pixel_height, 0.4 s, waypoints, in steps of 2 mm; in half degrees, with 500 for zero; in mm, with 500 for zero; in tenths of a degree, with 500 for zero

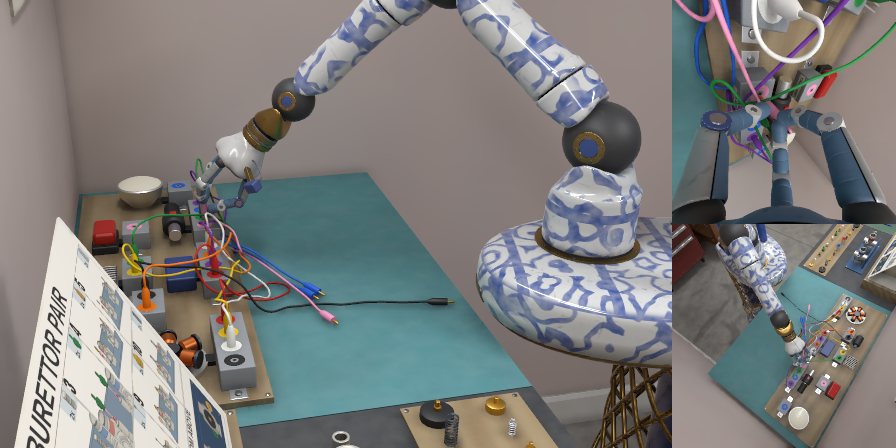R -238 558 1372, -67 74 7, -73 -67 7, 11, tips 0 -26 147, 6 -4 139, -5 -3 139. Base. Camera 1476, 0 41 91, 100 -1 0

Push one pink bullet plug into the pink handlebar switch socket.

R201196459499500503508t500501500i482498488m519498487
